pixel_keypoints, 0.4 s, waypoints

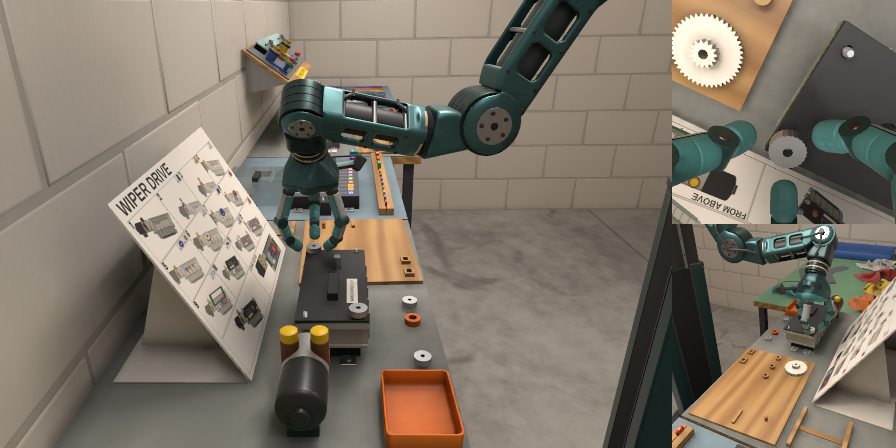R -38 25 875, 2 92 39, -3 39 -92, 41, tips 0 -29 152, 25 15 152, -25 14 152. Base. Camera 1329, -2 -92 -39

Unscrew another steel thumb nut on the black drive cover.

R475426504478517501476538506t500502500i498499500m502499500 B500500500
